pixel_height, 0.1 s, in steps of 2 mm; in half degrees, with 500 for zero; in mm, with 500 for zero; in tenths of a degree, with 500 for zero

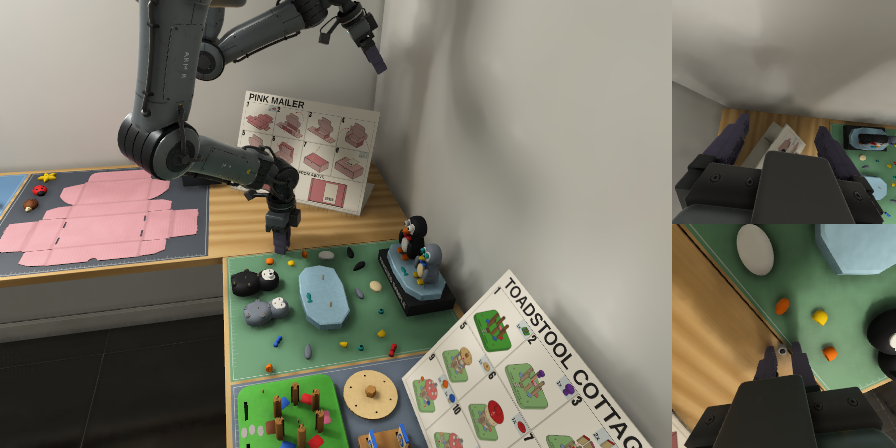R -107 721 884, 0 100 0, -24 0 -97, 23. L 123 334 1204, 55 83 9, 15 0 -99, 94. Base. Camera 1514, 3 59 81, 100 -5 0

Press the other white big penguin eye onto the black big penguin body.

R282244397500500500477 L375061590
